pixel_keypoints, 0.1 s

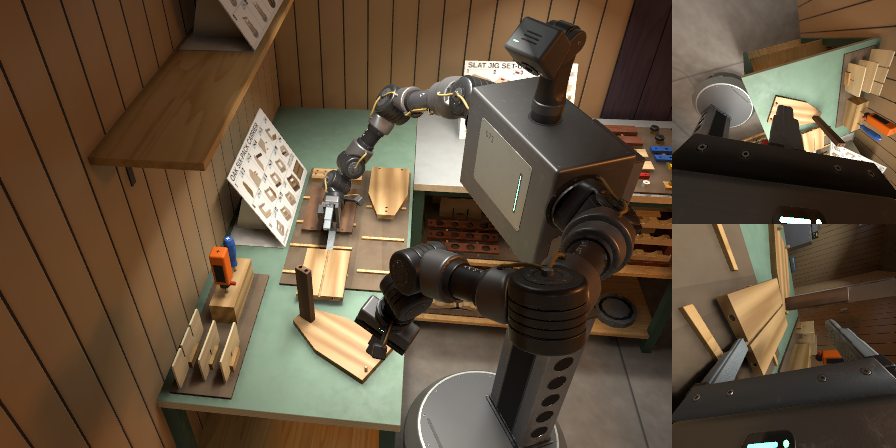R -23 41 1775, -12 81 -57, -6 -58 -81, 110. L 75 250 1178, -23 62 75, -81 -55 21, 0. Base. Camera 1264, -3 -76 -65

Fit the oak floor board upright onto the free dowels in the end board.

R496474502493538501490501502 L553639500 B500500500
